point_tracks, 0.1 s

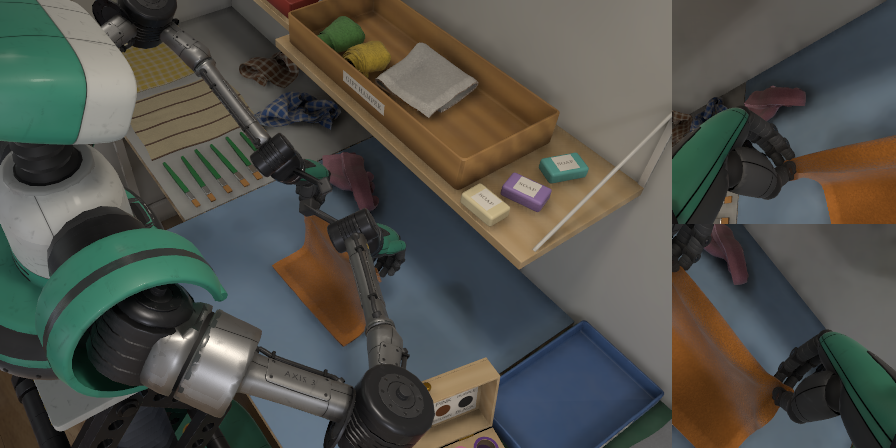R 62 81 1208, -7 70 71, 58 -55 59, 2, tips 15 42 123, 21 58 125, 4 59 126, -13 53 122, -28 55 110. L -50 -36 1317, -7 69 72, -59 55 -59, 0, tips 16 -43 122, 20 -58 125, 4 -58 125, -12 -54 122, -27 -56 109. Base. Camera 1092, 1 -67 -75
0: (375.3, 221.8, 1.122)
1: (364.7, 270.0, 1.202)
2: (371.2, 263.0, 1.215)
3: (0.015, 0.042, 0.123)
4: (0.021, 0.058, 0.125)
5: (0.004, 0.059, 0.126)
6: (-0.013, 0.053, 0.122)
7: (-0.028, 0.055, 0.110)
10: (313.6, 160.9, 1.231)
11: (307.6, 208.2, 1.311)
12: (313.6, 203.0, 1.323)
13: (0.016, -0.043, 0.122)
14: (0.020, -0.058, 0.125)
15: (0.004, -0.058, 0.125)
16: (-0.012, -0.054, 0.122)
17: (-0.027, -0.056, 0.109)
base: (0.000, 0.000, 0.000)

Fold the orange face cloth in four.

0: (381.2, 224.4, 1.138)
1: (370.8, 271.4, 1.218)
2: (376.6, 265.1, 1.230)
3: (0.017, 0.053, 0.118)
4: (0.020, 0.050, 0.122)
5: (0.005, 0.054, 0.124)
7: (-0.028, 0.056, 0.110)
10: (319.4, 163.3, 1.247)
11: (313.0, 209.8, 1.328)
12: (319.7, 205.1, 1.339)
13: (0.017, -0.053, 0.118)
14: (0.021, -0.051, 0.123)
15: (0.004, -0.056, 0.123)
